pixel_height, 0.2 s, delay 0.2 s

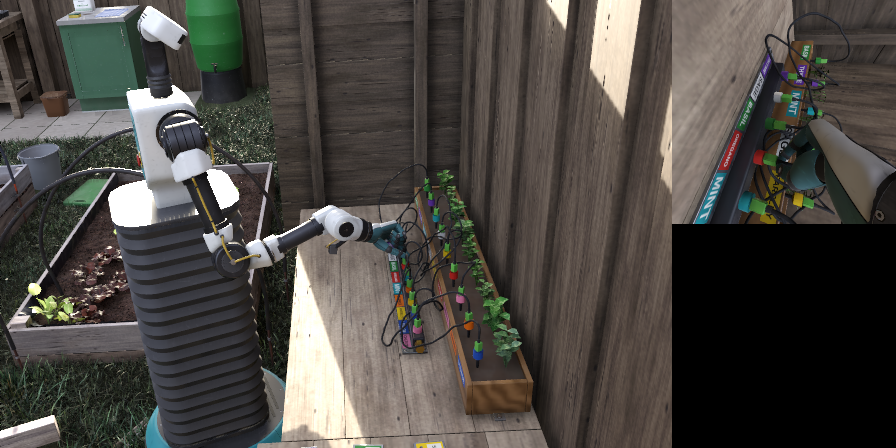R 140 985 1656, 73 62 -29, 39 -3 92, 0, tips 13 41 123, 16 54 126, 6 45 63, -10 42 56, -22 42 51. Base. Camera 1066, -3 47 88, 100 6 0

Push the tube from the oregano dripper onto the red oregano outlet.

R403258068499501505501t505517494i504478491m500500500r500500500l501499501 B500500500
